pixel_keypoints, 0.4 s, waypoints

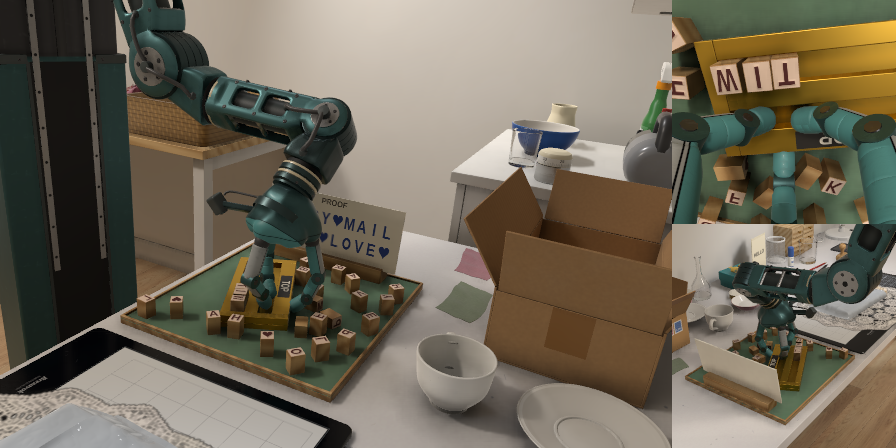R -85 100 773, -16 93 34, 57 -20 80, 24, tips 0 -16 149, 13 8 149, -26 15 153. Base. Camera 399, 8 -94 -35

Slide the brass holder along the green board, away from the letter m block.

R422482508403603523420597503t500496502i503501501m512493496
